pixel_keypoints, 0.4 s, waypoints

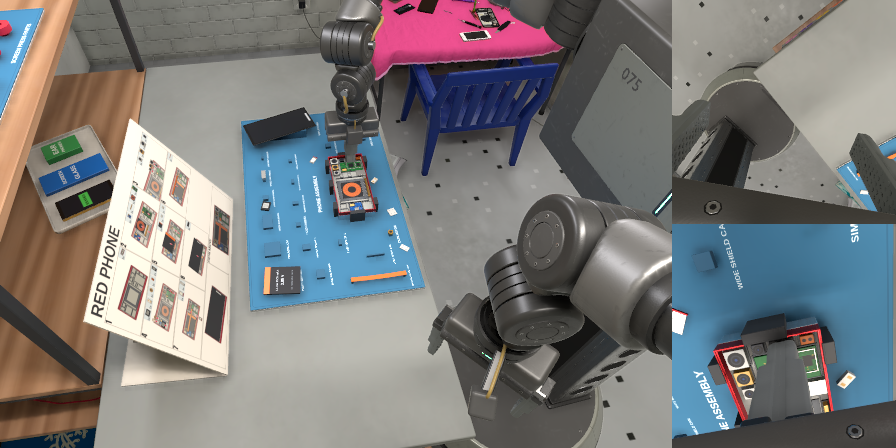R 33 -157 1103, 0 60 80, 99 -12 10, 0. L 176 189 599, 0 60 80, -76 -52 39, 110. Base. Camera 836, 0 -60 -80

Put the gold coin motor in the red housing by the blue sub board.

R528355450518423449532412460 L665663499 B500500500
